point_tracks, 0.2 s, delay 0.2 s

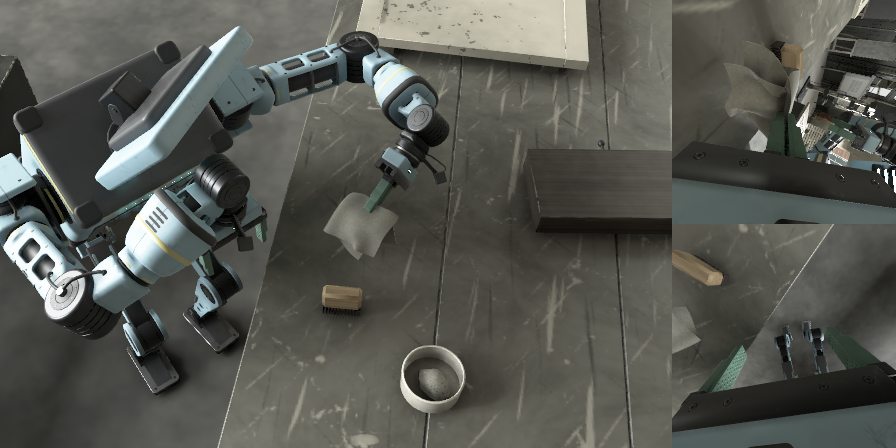R -190 52 1380, -1 59 81, -77 51 -38, 110. L 73 -35 1531, -57 82 0, -31 -22 -92, 2. Camera 1347, 1 -59 -80
0: (227.3, 212.0, 1.284)
1: (262.3, 232.8, 1.405)
2: (205.4, 268.7, 1.356)
10: (402.9, 159.1, 1.531)
11: (368.5, 204.8, 1.521)
12: (371.4, 207.3, 1.541)

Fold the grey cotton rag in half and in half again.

10: (402.8, 159.2, 1.531)
11: (368.5, 204.9, 1.522)
12: (371.1, 207.2, 1.540)
